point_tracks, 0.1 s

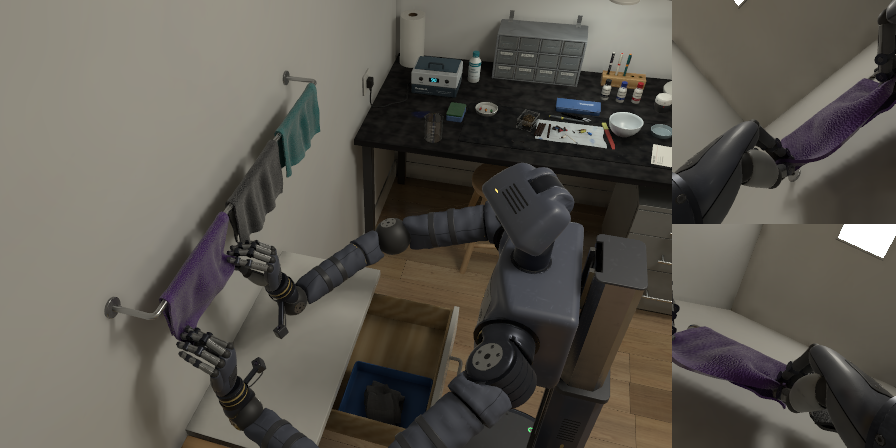R -224 77 1303, -87 -34 -36, 49 -51 -71, 0, tips 16 40 125, 22 53 126, 4 49 127, -13 47 122, -27 49 109. L -287 217 1173, -80 -58 -14, -51 54 67, 0, tips 16 -39 125, 22 -52 126, 5 -51 126, -13 -46 122, -28 -49 110. Base. Camera 1458, -6 -73 -68
0: (281.3, 275.8, 1.347)
1: (229.8, 260.6, 1.310)
2: (233.3, 256.3, 1.296)
3: (0.016, 0.040, 0.125)
4: (0.022, 0.053, 0.126)
5: (0.004, 0.049, 0.127)
6: (-0.013, 0.047, 0.122)
7: (-0.027, 0.049, 0.109)
10: (238.6, 367.9, 1.190)
11: (186.2, 336.3, 1.180)
12: (189.7, 332.1, 1.166)
13: (0.016, -0.039, 0.125)
14: (0.022, -0.052, 0.126)
15: (0.005, -0.051, 0.126)
16: (-0.013, -0.046, 0.122)
17: (-0.028, -0.049, 0.110)
base: (0.000, 0.000, 0.000)

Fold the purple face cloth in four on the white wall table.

0: (281.1, 275.9, 1.347)
1: (229.6, 260.7, 1.310)
2: (233.1, 256.4, 1.296)
3: (0.022, 0.084, 0.097)
4: (0.018, 0.026, 0.112)
5: (0.006, 0.034, 0.117)
10: (238.4, 367.9, 1.190)
11: (185.9, 336.5, 1.180)
12: (189.5, 332.2, 1.166)
13: (0.022, -0.084, 0.097)
14: (0.018, -0.024, 0.111)
15: (0.005, -0.038, 0.118)
base: (-0.007, 0.000, 0.000)
